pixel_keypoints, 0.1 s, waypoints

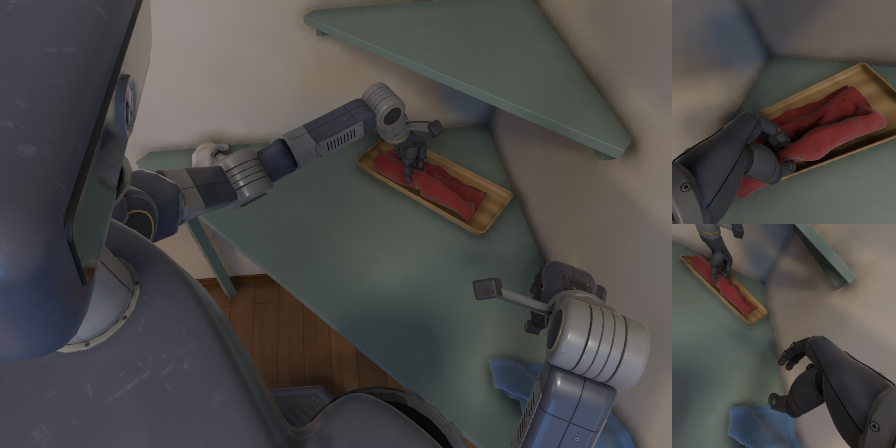R 299 125 614, 8 52 85, 47 -77 43, 45, tips 15 17 124, 23 77 125, 6 77 125, -10 40 66, -21 39 59. L 181 -117 981, 7 79 60, -58 53 -63, 10, tips 15 -31 125, 24 -56 126, 7 -55 126, -10 -43 56, -22 -42 51. Base. Camera 776, -5 -59 -81

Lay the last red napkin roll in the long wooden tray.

R727571504689651502702591505t500498500i500502500m500503500r500500499l500500499 L577355496573427501576421495t502481494i499508497m499509496r499500500l501501500 B500500500
